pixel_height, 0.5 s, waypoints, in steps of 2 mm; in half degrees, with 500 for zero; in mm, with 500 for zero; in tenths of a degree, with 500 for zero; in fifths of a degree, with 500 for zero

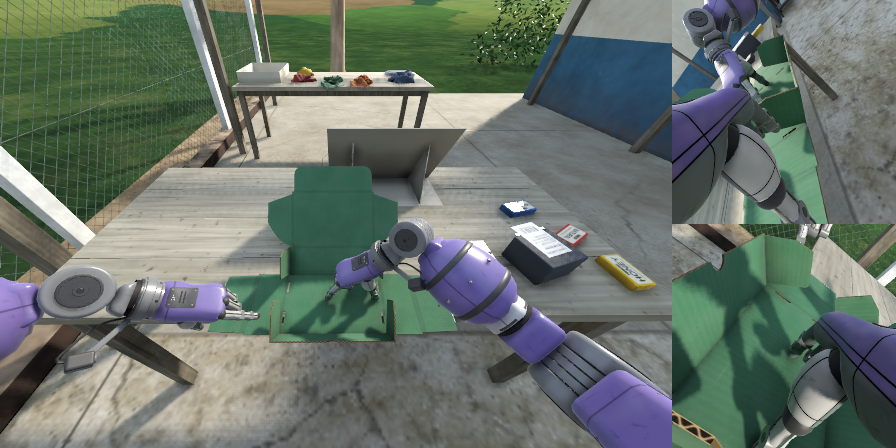R 36 499 278, -1 100 1, -100 -1 0, 70, tips 15 -12 123, 15 103 125, 6 44 74, -10 40 66. L -220 452 199, 11 97 21, -98 14 -13, 71, tips 15 12 123, 15 -104 124, 6 -44 75, -10 -41 66. Base. Head 0 43. Camera 1292, 0 68 73, 100 0 0

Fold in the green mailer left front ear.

R350298392499499499485t500509502i501488503m500500501r500500500 L223288444463493492501t500500500i500498500m500500500r500500500 B500500500
